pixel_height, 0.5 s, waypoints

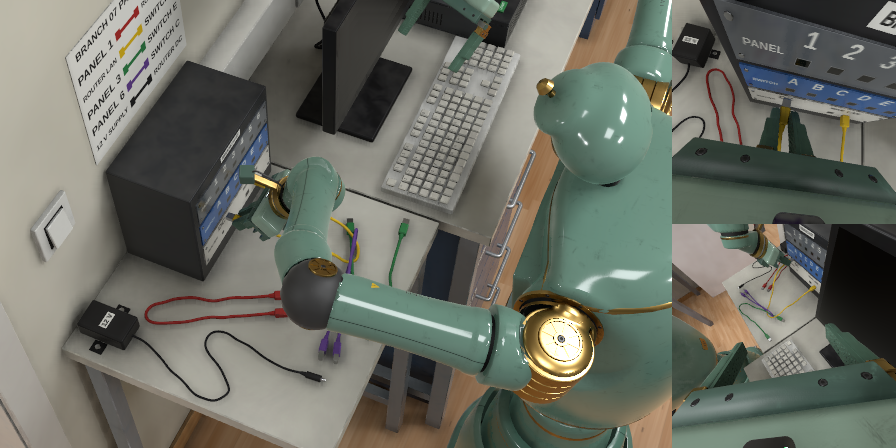R 172 1219 1260, -55 67 -50, -67 0 74, 110. L -145 1401 1027, -61 76 25, 40 1 92, 13. Base. Camera 1526, 1 81 59, 100 -1 0

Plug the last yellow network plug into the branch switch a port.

R429045307499501500500 L232212127500500500487 B500500500
